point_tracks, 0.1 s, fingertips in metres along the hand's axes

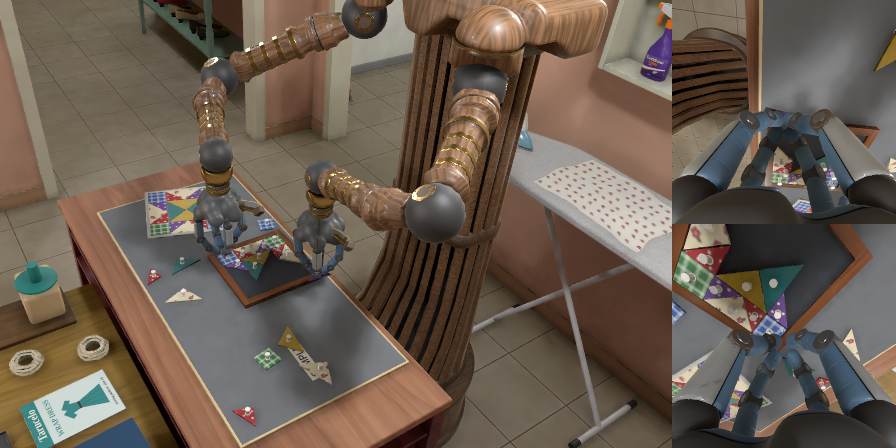R -303 58 1731, -6 79 61, -88 25 -41, 16, tips 0 -18 178, 18 0 179, 0 18 179, -18 0 178. L -46 114 1695, -5 80 60, -8 60 -80, 5, tips 0 12 178, 12 0 179, 0 -13 178, -12 0 179. Base. Camera 2078, 6 -79 -61
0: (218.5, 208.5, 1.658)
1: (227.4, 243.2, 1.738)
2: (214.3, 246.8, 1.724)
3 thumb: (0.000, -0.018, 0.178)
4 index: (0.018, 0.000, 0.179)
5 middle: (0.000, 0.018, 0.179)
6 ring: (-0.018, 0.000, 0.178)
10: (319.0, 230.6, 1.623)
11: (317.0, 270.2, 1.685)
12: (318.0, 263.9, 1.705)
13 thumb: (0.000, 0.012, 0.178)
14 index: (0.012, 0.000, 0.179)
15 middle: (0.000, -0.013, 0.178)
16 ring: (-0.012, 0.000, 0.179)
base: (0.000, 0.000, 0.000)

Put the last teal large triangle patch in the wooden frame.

0: (209.5, 207.6, 1.657)
1: (218.6, 241.9, 1.738)
2: (206.0, 246.3, 1.721)
4 index: (0.017, 0.000, 0.179)
6 ring: (-0.019, 0.000, 0.178)
10: (313.7, 227.4, 1.633)
11: (313.5, 266.1, 1.698)
12: (311.1, 261.2, 1.713)
13 thumb: (0.000, 0.002, 0.172)
14 index: (-0.005, 0.000, 0.169)
15 middle: (0.000, 0.003, 0.169)
16 ring: (0.005, 0.000, 0.168)
